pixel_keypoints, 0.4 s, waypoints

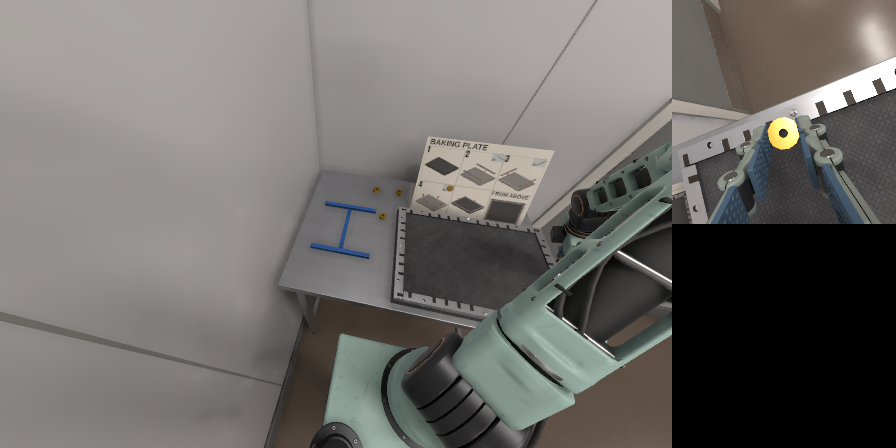R 671 105 656, 47 53 71, -30 85 -44, 27. Base. Head 12 52. Camera 715, 0 -62 -79

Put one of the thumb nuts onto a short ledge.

R750534522734556515739566529 B500500500
